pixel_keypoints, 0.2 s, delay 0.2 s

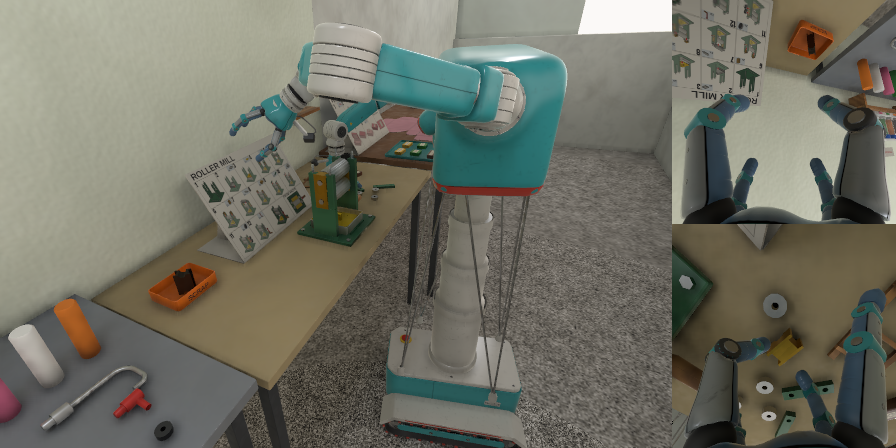R 9 -154 1423, 5 87 49, 45 -45 77, 44, tips 0 -29 123, 92 0 112, 0 29 123, -92 0 112. L -197 -199 859, -73 55 40, 40 82 -40, 96, tips 0 55 123, 55 0 123, 0 -55 123, -55 0 123. Base. Camera 619, -6 -87 -49

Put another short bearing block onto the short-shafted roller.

R500398502498447502505438502t500501500i504500496m500500500r496500496 L450321500424402498409346502t500501500i500500500r499500500 B500500500
